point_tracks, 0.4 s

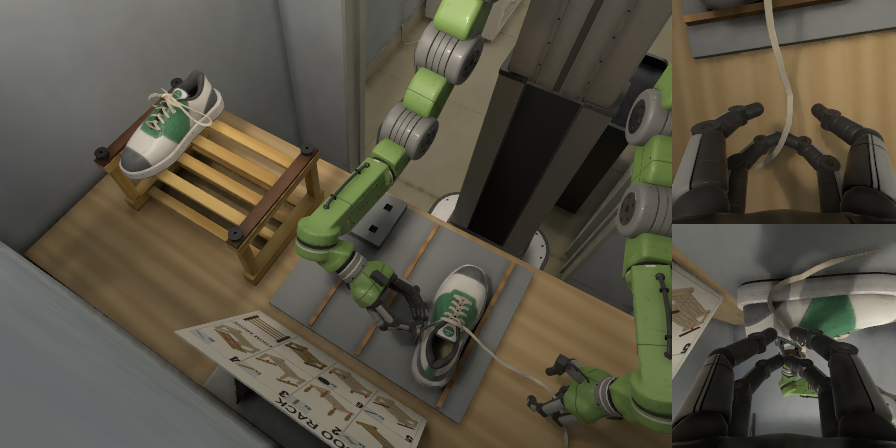R 155 188 942, 76 64 12, 54 -72 43, 13, tips 18 -14 146, 18 14 147, -18 7 146, -18 -7 146. L 404 323 912, -24 30 92, 67 -64 38, 52, tips 19 38 147, 18 -31 146, -18 -7 144, -18 4 142. Base. Camera 1024, -4 -49 -87
0: (368.1, 280.5, 0.927)
1: (410.1, 325.5, 0.935)
2: (418.0, 312.1, 0.949)
3: (0.018, -0.014, 0.146)
4: (0.018, 0.014, 0.147)
5: (-0.018, 0.007, 0.146)
6: (-0.018, -0.007, 0.146)
10: (594.6, 394.7, 0.801)
11: (557.3, 378.4, 0.926)
12: (538.3, 408.0, 0.898)
13: (0.019, 0.038, 0.147)
14: (0.018, -0.031, 0.146)
15: (-0.018, -0.007, 0.144)
16: (-0.018, 0.004, 0.142)
base: (0.000, 0.000, 0.000)

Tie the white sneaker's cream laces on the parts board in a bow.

0: (375.9, 285.7, 0.936)
1: (418.4, 330.5, 0.939)
2: (425.8, 317.1, 0.954)
3: (0.018, -0.015, 0.146)
5: (-0.018, 0.006, 0.145)
6: (-0.018, -0.007, 0.145)
10: (594.8, 394.7, 0.801)
11: (557.5, 378.3, 0.925)
12: (538.4, 408.1, 0.898)
14: (0.018, -0.031, 0.147)
15: (-0.018, 0.002, 0.139)
16: (-0.018, -0.003, 0.139)
